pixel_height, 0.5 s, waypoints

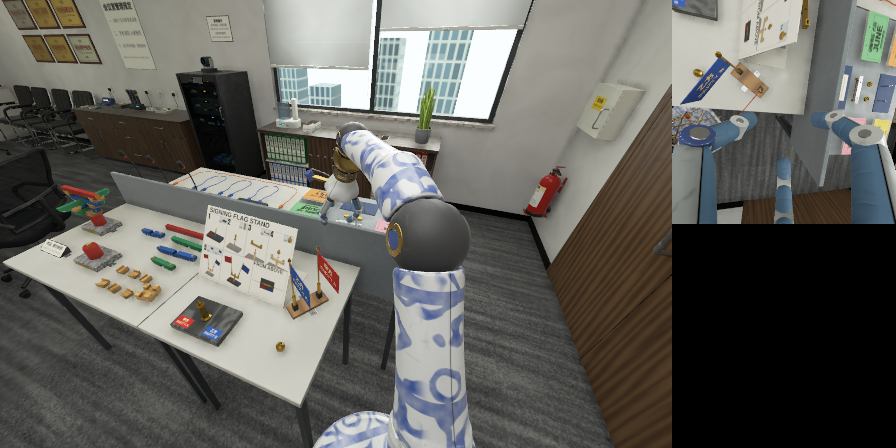R -1 409 631, -16 95 28, 70 -9 71, 70, tips 0 -43 147, 37 21 147, -37 21 146. Base. Camera 798, 0 58 82, 100 0 0

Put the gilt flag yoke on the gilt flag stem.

R334213390500500500501t500500500i501500500m500501501 B509477516
